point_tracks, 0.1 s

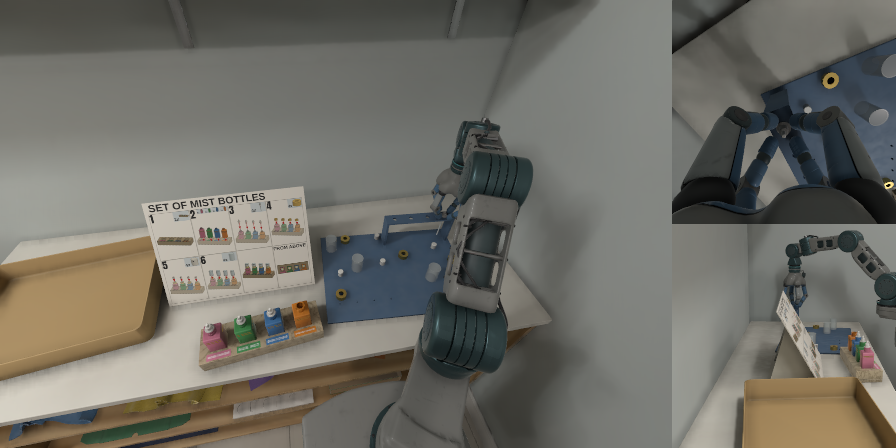R 355 -40 888, 0 72 70, -88 34 -35, 29, tips 0 -24 157, 23 0 157, 0 24 157, -24 0 157. Base. Camera 720, 0 -72 -70
0: (455.3, 180.3, 0.804)
1: (449.4, 208.3, 0.896)
2: (438.4, 213.1, 0.879)
3: (0.000, -0.024, 0.157)
4: (0.023, 0.000, 0.157)
5: (0.000, 0.024, 0.157)
6: (-0.024, 0.000, 0.157)
base: (0.000, 0.000, 0.000)

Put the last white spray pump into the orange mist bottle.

0: (455.1, 180.7, 0.805)
1: (448.4, 209.1, 0.896)
2: (439.0, 213.2, 0.881)
3: (0.000, -0.019, 0.157)
4: (0.019, 0.000, 0.157)
5: (0.000, 0.019, 0.157)
6: (-0.019, 0.000, 0.157)
